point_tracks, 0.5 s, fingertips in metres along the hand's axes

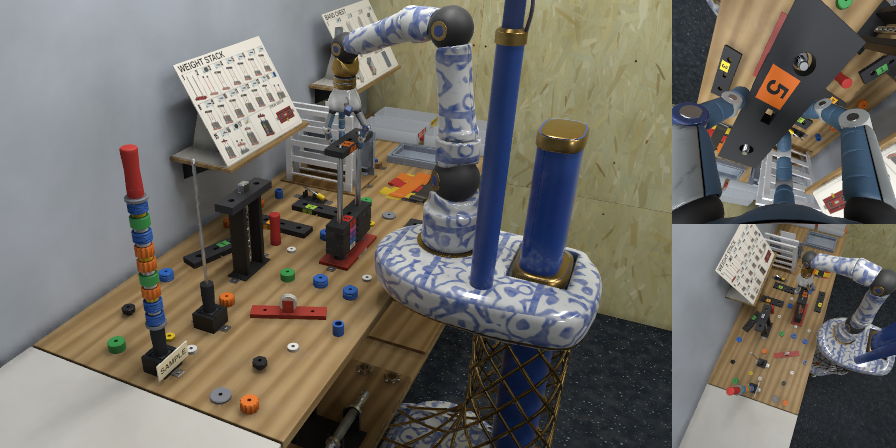R 20 -226 1752, -2 88 48, -91 -21 36, 53, tips 0 -48 147, 19 17 145, -27 16 145. Base. Camera 955, 0 -89 -46
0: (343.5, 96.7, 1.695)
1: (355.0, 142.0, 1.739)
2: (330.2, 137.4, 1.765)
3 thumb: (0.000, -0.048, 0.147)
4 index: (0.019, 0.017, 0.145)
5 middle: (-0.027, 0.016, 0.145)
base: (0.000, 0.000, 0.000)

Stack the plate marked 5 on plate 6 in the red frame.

0: (343.6, 98.4, 1.696)
1: (352.7, 143.1, 1.743)
2: (332.9, 139.5, 1.764)
3 thumb: (0.000, -0.014, 0.137)
4 index: (0.015, -0.007, 0.138)
5 middle: (-0.023, -0.003, 0.140)
